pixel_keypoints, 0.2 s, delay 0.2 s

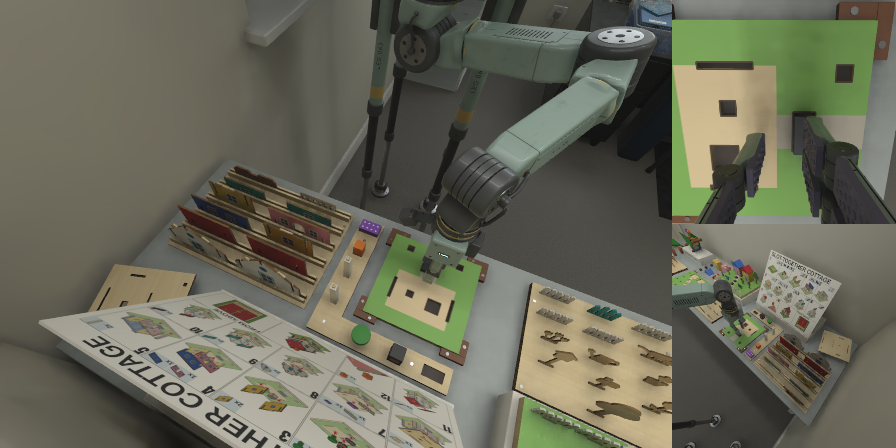R 184 83 628, 0 55 83, 43 -75 50, 28. Base. Camera 621, -1 -55 -83

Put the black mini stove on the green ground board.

R597576375575638394585602398 B500500500
